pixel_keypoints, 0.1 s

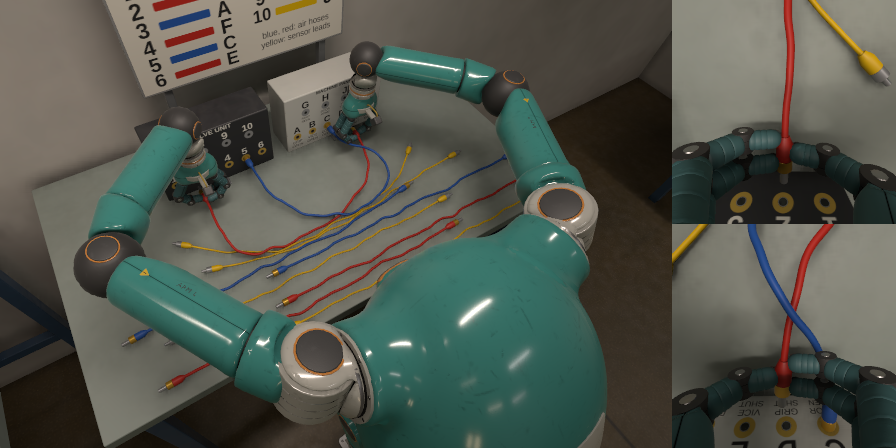R 50 -229 1129, -6 52 85, -84 43 -33, 7, tips 0 -13 129, 12 11 130, -12 11 131. L -300 -58 1002, -6 51 86, -87 39 -29, 7, tips 0 13 129, 12 -10 130, -12 -11 130. Base. Camera 850, 3 -56 -83

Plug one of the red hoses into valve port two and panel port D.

R519310509517360507512364509t500511494i500491495m500490495 L355406511363457511371453509t500489494i500509495m500510495 B500500500
